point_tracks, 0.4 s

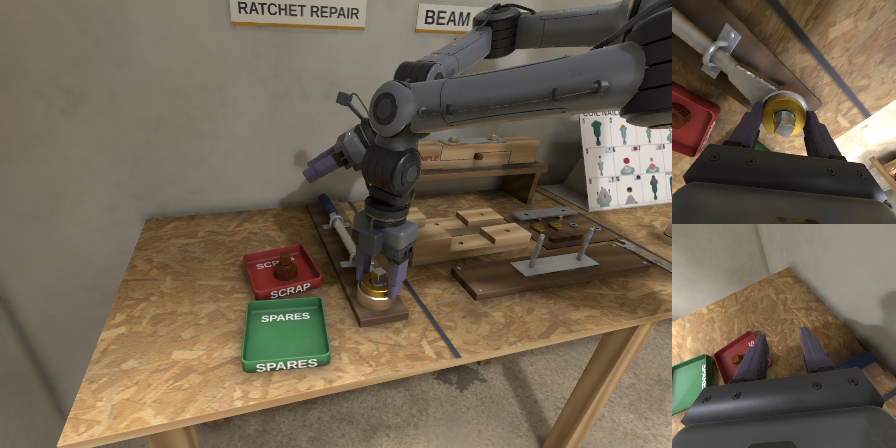R -49 -114 753, -83 44 33, 10 -48 87, 46. L 74 98 621, -3 87 48, 74 35 -58, 57. Base. Camera 443, 4 -88 -48
0: (360.7, 140.0, 0.713)
1: (309.5, 174.8, 0.724)
2: (314.3, 164.0, 0.781)
10: (384.4, 218.8, 0.563)
11: (396.0, 289.4, 0.598)
12: (360.1, 269.9, 0.643)
base: (0.000, 0.000, 0.000)

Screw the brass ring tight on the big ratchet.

0: (361.2, 140.1, 0.713)
1: (310.0, 175.0, 0.724)
2: (314.8, 164.2, 0.781)
10: (384.9, 219.3, 0.563)
11: (400.9, 292.6, 0.593)
12: (356.8, 267.8, 0.650)
